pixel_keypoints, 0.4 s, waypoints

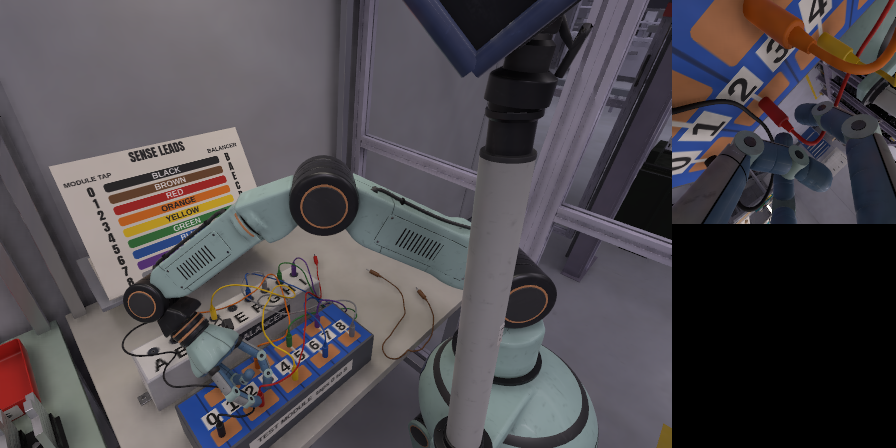R -144 305 659, 68 72 11, 62 -49 -62, 28, tips 0 28 102, 16 10 146, -17 9 146. Base. Camera 742, 3 -84 -54

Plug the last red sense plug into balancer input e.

R384634460424701491437700492t500500501i500500500m500500500 B500500500
